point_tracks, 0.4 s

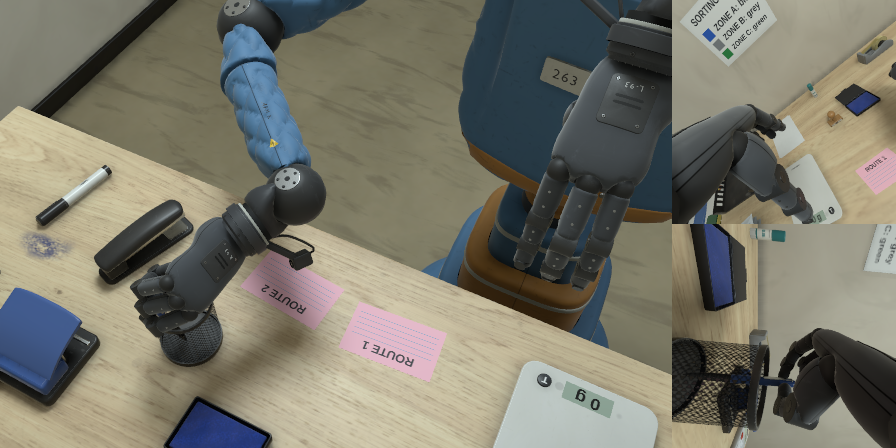R -227 93 795, -86 27 43, -20 60 -77, 0, tips 17 33 107, 25 54 109, 6 44 68, -13 41 61. L 193 -12 580, 0 60 80, 45 -71 53, 96, tips 17 13 122, 29 -106 123, 6 -107 125, -18 -107 121. Camera 1711, 0 -60 -80
0: (223.6, 277.9, 0.744)
1: (146.7, 295.5, 0.803)
2: (139.7, 307.2, 0.787)
3: (0.017, 0.033, 0.107)
4: (0.025, 0.054, 0.109)
5: (0.006, 0.044, 0.068)
6: (-0.013, 0.041, 0.061)
10: (602.3, 106.1, 0.484)
11: (575.8, 164.1, 0.611)
12: (538.8, 258.8, 0.548)
13: (0.017, 0.013, 0.122)
14: (0.029, -0.106, 0.123)
15: (0.006, -0.107, 0.125)
16: (-0.018, -0.107, 0.121)

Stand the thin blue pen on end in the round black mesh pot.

0: (222.3, 278.3, 0.743)
1: (145.4, 295.9, 0.802)
2: (138.3, 307.6, 0.787)
3: (0.017, 0.032, 0.107)
4: (0.025, 0.055, 0.109)
10: (602.5, 105.8, 0.484)
11: (575.8, 164.0, 0.611)
12: (538.8, 258.5, 0.548)
